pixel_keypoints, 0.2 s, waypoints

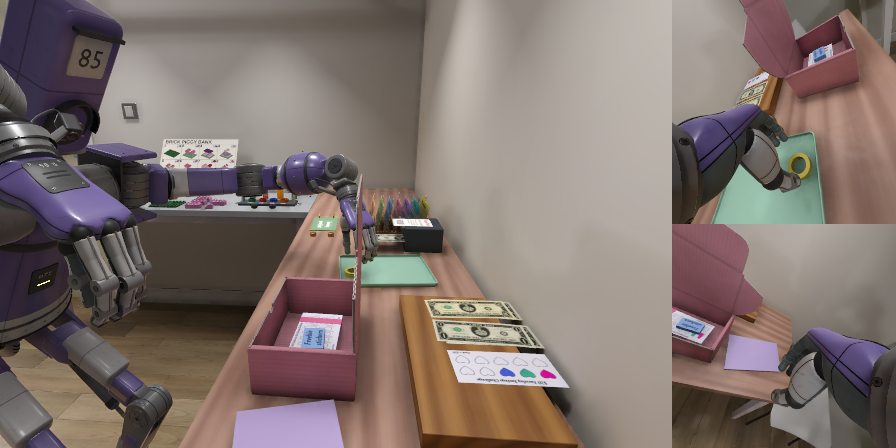R -223 72 353, 0 96 29, 94 10 -34, 30, tips 15 25 124, 21 69 125, 4 69 125, -12 70 122. L 44 75 894, 0 96 29, -41 -26 87, 54, tips 15 -12 125, 21 -81 125, 4 -81 125, -13 -82 122. Base. Camera 1170, 0 -96 -29

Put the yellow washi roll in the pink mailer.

R249427502254602504294615500t500500500i500500500m500500501r500501500 L515494512510554517520573505t500500500i500500500m500500500r500500500 B500500500
